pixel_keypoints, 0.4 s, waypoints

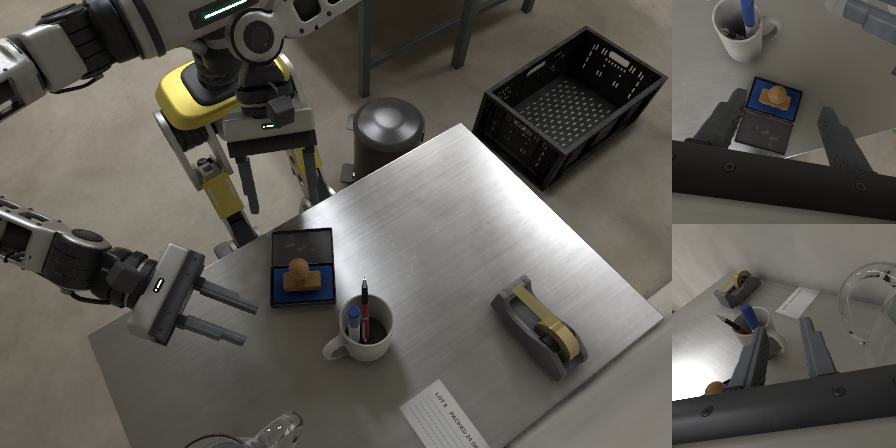R -116 122 591, 92 38 10, -29 84 -46, 31. L -71 -34 649, 12 90 42, -99 16 -4, 70. Camera 759, -4 -49 -87

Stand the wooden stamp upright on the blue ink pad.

done
